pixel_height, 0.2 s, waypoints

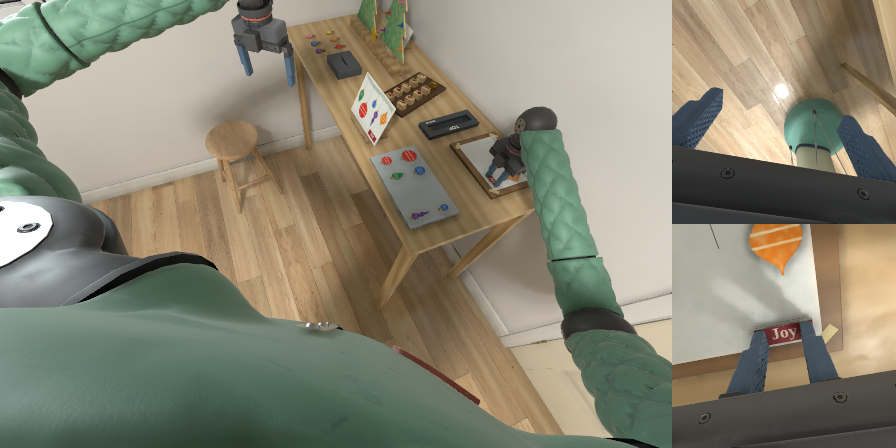R 504 689 560, 0 100 0, 36 0 -93, 31. L -166 413 663, 0 100 0, 93 0 -38, 110. Base. Head 22 60. Camera 720, 0 87 49, 100 0 0

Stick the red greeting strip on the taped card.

R490172047500483500533 L269074308 B500500500 E499500
